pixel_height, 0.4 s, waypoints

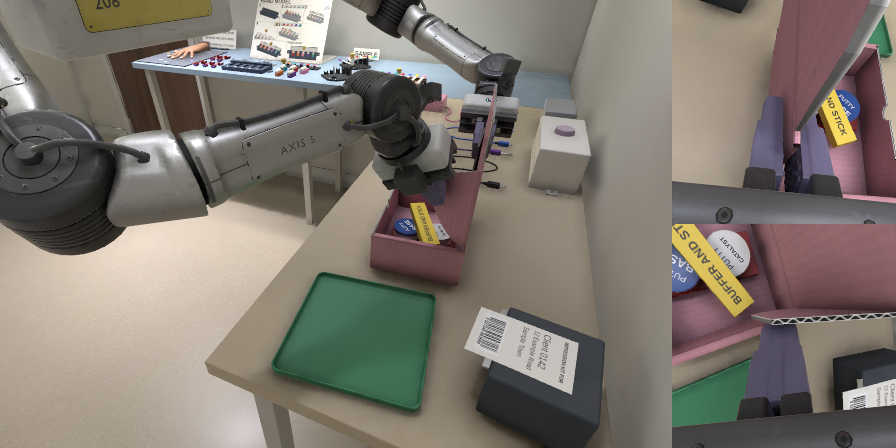R 140 288 484, 54 81 24, 81 -42 -41, 0. L 254 292 642, -33 44 -84, -93 0 36, 6. Base. Camera 464, -1 58 81, 100 2 0

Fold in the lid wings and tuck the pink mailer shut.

R429192170500500501501 L475146170496500489494 B500500500
